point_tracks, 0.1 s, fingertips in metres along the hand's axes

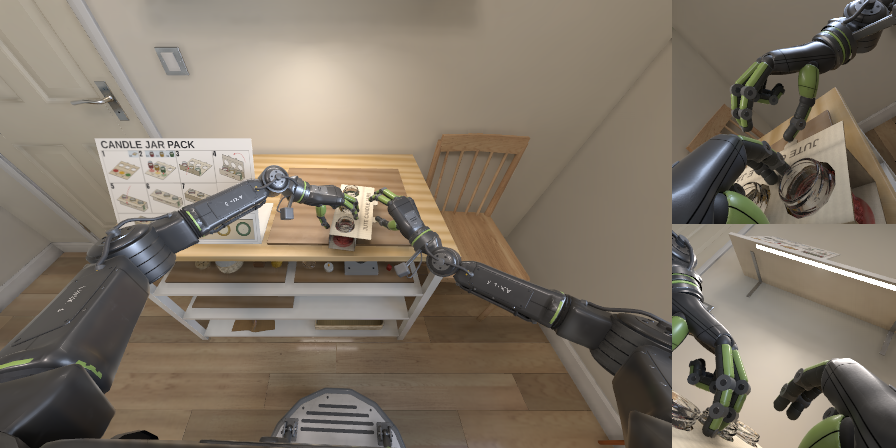R 116 -43 635, -47 -20 86, -25 -90 -35, 46, tips 15 16 124, 24 77 125, 6 77 125, -10 40 66, -21 39 60. L 13 -13 659, 34 60 72, -92 36 14, 73, tips 15 -3 125, 24 -91 126, 6 -91 125, -10 -40 66, -22 -39 60. Base. Head 2 46. Camera 534, 0 -70 -71
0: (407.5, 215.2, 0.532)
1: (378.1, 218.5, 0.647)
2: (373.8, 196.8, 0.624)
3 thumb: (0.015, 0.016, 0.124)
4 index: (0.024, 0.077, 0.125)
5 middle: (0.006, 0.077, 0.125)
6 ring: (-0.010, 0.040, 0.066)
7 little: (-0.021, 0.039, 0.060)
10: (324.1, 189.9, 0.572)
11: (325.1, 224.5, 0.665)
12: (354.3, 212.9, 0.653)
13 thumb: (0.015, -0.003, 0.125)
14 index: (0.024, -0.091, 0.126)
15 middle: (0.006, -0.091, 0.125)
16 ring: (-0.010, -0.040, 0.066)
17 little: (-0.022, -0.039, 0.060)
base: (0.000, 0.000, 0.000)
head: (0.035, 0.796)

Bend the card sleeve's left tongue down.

0: (405.8, 218.0, 0.540)
1: (377.1, 220.9, 0.655)
2: (372.8, 199.4, 0.632)
5 middle: (0.006, 0.078, 0.125)
7 little: (-0.021, 0.040, 0.059)
10: (324.2, 192.2, 0.579)
11: (326.3, 225.6, 0.670)
12: (350.7, 216.4, 0.662)
15 middle: (0.005, -0.080, 0.125)
